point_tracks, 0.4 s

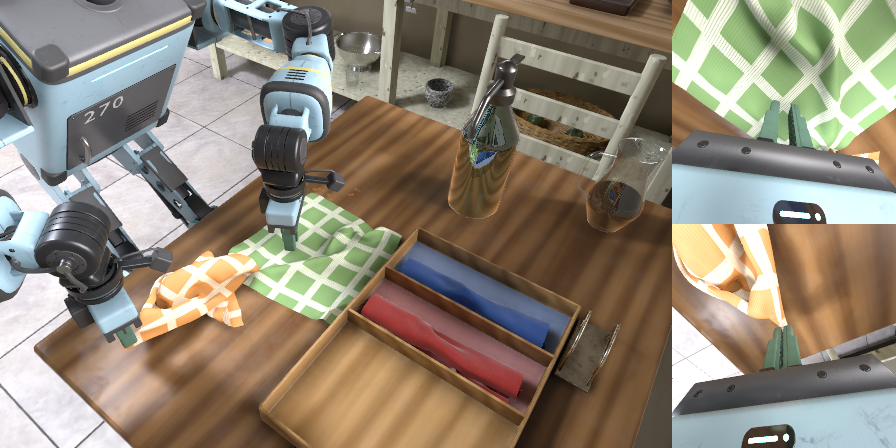R -311 166 738, 0 70 71, 62 56 -55, 2. L -83 30 921, 1 71 71, -12 70 -70, 14. Base. Camera 1446, 0 -71 -71
0: (98.5, 285.1, 0.653)
1: (122.8, 330.0, 0.744)
2: (128.4, 340.0, 0.732)
10: (284.9, 190.2, 0.836)
11: (288.6, 245.8, 0.909)
12: (291.9, 232.4, 0.933)
base: (0.000, 0.000, 0.000)

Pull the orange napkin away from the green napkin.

0: (95.8, 287.0, 0.650)
1: (120.6, 332.2, 0.741)
2: (125.8, 341.5, 0.730)
10: (285.0, 192.0, 0.839)
11: (288.7, 247.2, 0.912)
12: (292.1, 233.8, 0.936)
